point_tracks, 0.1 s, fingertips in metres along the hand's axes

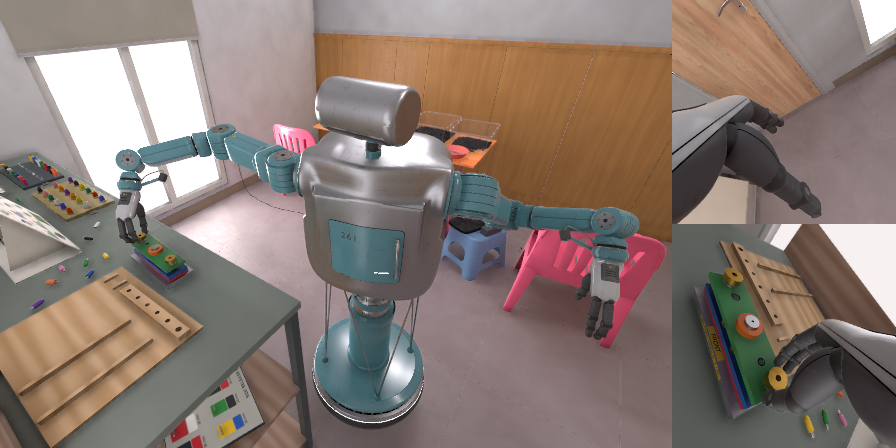R -608 33 1027, 2 83 56, -6 56 -83, 34, tips 15 22 125, 23 71 126, 6 71 125. L 594 213 791, 1 83 56, 31 -53 79, 96, tips 15 12 123, 21 -106 124, 4 -106 125. Base. Camera 676, -1 -83 -56
0: (123.9, 200.0, 0.960)
1: (143.3, 228.6, 1.049)
2: (133.7, 238.8, 1.005)
3 thumb: (0.015, 0.022, 0.125)
4 index: (0.023, 0.071, 0.126)
5 middle: (0.006, 0.071, 0.125)
10: (606.6, 275.1, 0.724)
11: (577.9, 295.3, 0.837)
12: (591.5, 331.7, 0.746)
13 thumb: (0.015, 0.012, 0.123)
14 index: (0.021, -0.106, 0.124)
15 middle: (0.004, -0.106, 0.125)
base: (0.000, 0.000, 0.000)

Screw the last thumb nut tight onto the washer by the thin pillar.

0: (123.9, 200.0, 0.960)
1: (139.2, 229.0, 1.048)
2: (137.9, 238.4, 1.007)
3 thumb: (0.014, 0.022, 0.125)
10: (606.7, 275.0, 0.724)
11: (578.0, 295.3, 0.837)
12: (591.7, 331.7, 0.745)
